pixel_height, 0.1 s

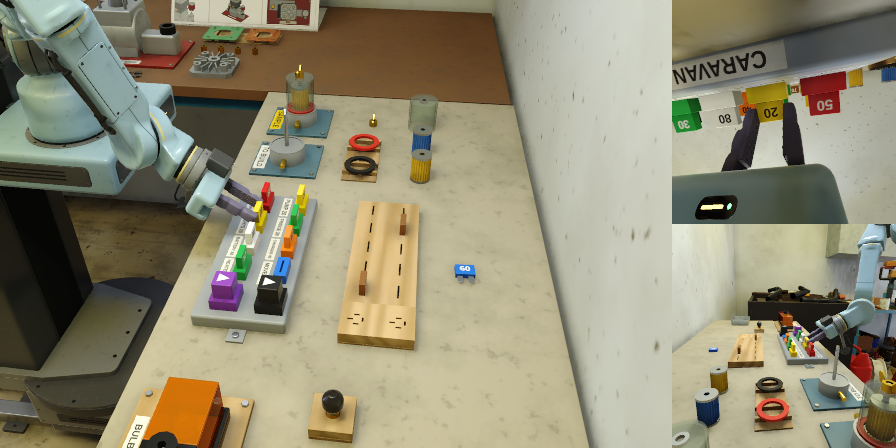R -130 565 790, 83 54 -12, 13 3 99, 27. Camera 620, 0 61 79, 100 0 0

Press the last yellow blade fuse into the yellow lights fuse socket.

R254205050503500503473
